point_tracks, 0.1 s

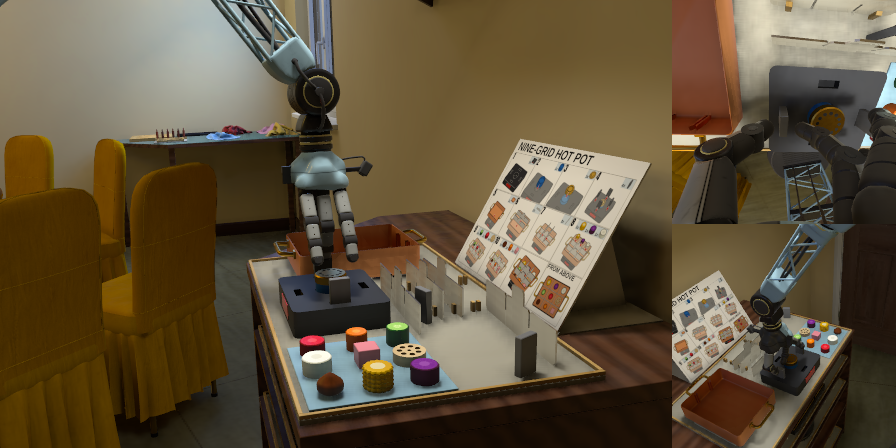R -26 41 1216, 5 98 17, 21 15 -97, 28, tips 0 -26 176, 30 113 166, 0 25 177, -30 115 165. Camera 424, -4 -97 -23
0: (317.3, 180.3, 1.196)
1: (318.7, 243.0, 1.239)
2: (323.7, 247.7, 1.193)
3: (0.000, -0.026, 0.176)
4: (0.030, 0.113, 0.166)
5: (0.000, 0.025, 0.177)
6: (-0.030, 0.115, 0.165)

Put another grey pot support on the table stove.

0: (325.7, 168.9, 1.173)
1: (324.1, 232.7, 1.223)
2: (335.0, 238.3, 1.162)
3: (0.000, -0.035, 0.176)
4: (0.030, 0.123, 0.158)
5: (0.000, 0.033, 0.178)
6: (-0.030, 0.123, 0.158)
